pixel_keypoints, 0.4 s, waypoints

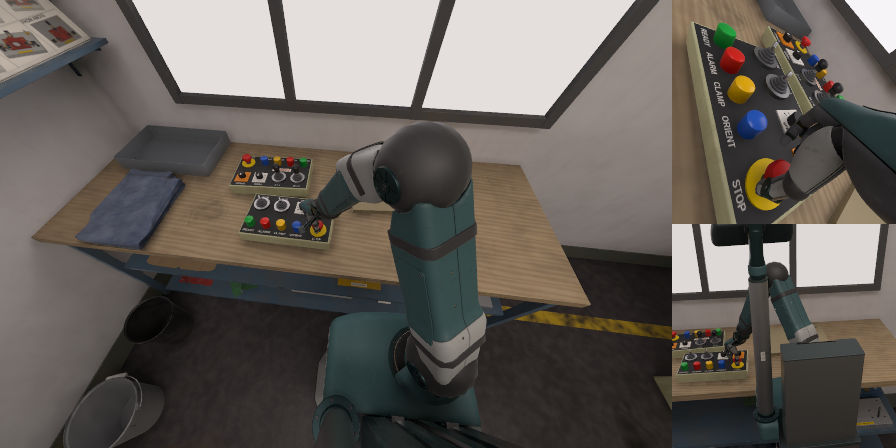R -87 -4 806, 0 57 82, -51 -70 49, 36, tips 16 10 125, 15 77 126, 6 44 74. Base. Camera 747, 0 -57 -82

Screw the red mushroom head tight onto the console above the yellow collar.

R478466494483506499478493491t502514499i500500500m500500500 B500500500
